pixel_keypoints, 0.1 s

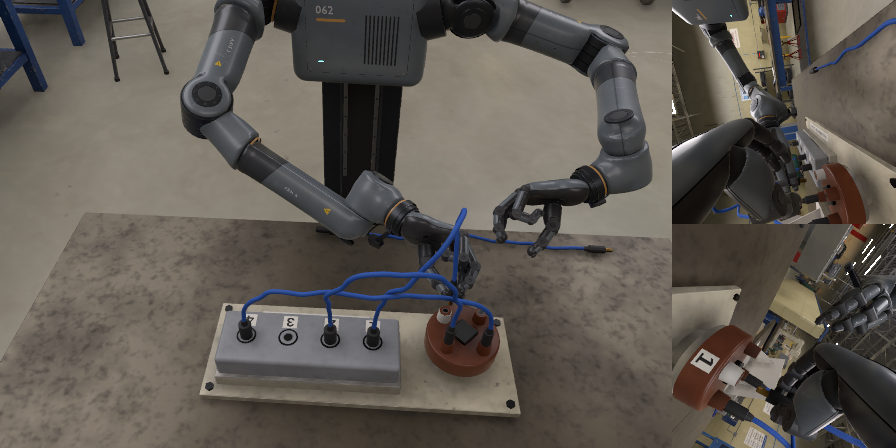R 189 103 869, 10 80 -59, 99 -9 5, 6, tips 17 33 123, 24 56 125, 6 55 124, -14 43 56. L 310 30 925, -47 87 -16, 87 43 -22, 37, tips 16 -20 123, 26 -73 125, 6 -73 125, -13 -40 67. Base. Camera 856, 0 -71 -71

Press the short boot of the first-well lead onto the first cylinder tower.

R600505500610596500622593500t507537482i498479490m500485492r500500500 L708435500697537499663513501t500500500i500500500m500499500r500500500 B500500500
